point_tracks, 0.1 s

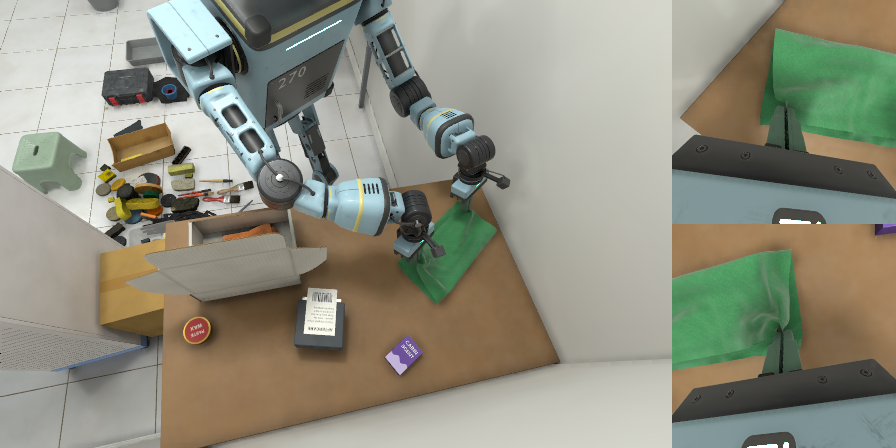R 219 98 898, 19 63 76, -69 63 -35, 2. L 395 -55 979, 19 61 77, -72 62 -31, 2. Base. Camera 901, 4 -43 -90
0: (413.2, 232.1, 0.807)
1: (415.6, 255.3, 0.901)
2: (410.9, 260.6, 0.894)
10: (469.7, 176.4, 0.887)
11: (462.3, 207.0, 0.976)
12: (466.6, 202.7, 0.983)
base: (0.000, 0.000, 0.000)

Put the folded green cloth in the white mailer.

0: (403.8, 231.6, 0.835)
1: (407.4, 255.0, 0.928)
2: (403.1, 259.6, 0.921)
10: (463.5, 176.3, 0.918)
11: (457.5, 206.4, 1.005)
12: (461.8, 202.0, 1.012)
